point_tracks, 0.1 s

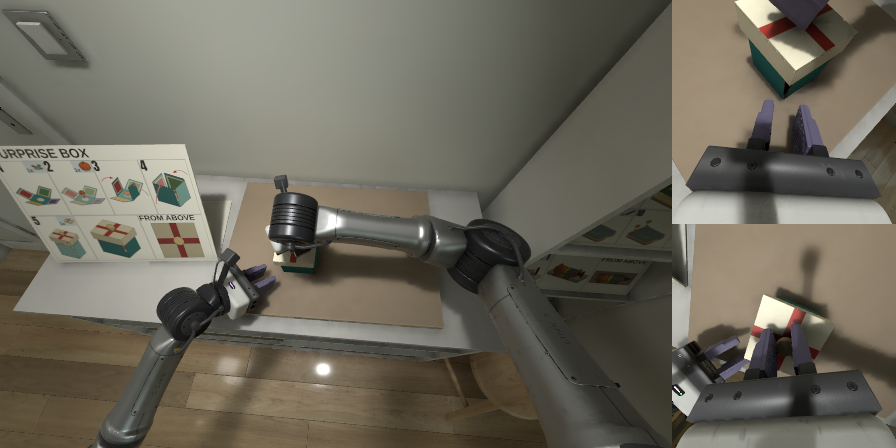R -94 32 594, -16 22 96, 88 -40 24, 20. L -165 124 615, 64 -22 74, 66 66 -37, 26. Base. Head -4 60. Camera 660, 0 -50 -87
0: (292.8, 226.2, 0.479)
1: (284.2, 241.3, 0.589)
2: (300.8, 233.8, 0.599)
10: (212.6, 299.3, 0.526)
11: (269.1, 284.1, 0.606)
12: (257.8, 269.4, 0.623)
base: (0.000, 0.000, 0.000)
head: (-0.069, 1.053)

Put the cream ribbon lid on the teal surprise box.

0: (295.7, 226.9, 0.484)
1: (290.6, 239.7, 0.597)
2: (298.9, 235.9, 0.602)
10: (212.7, 299.4, 0.526)
11: (269.2, 284.2, 0.606)
12: (257.9, 269.5, 0.623)
head: (-0.066, 1.052)
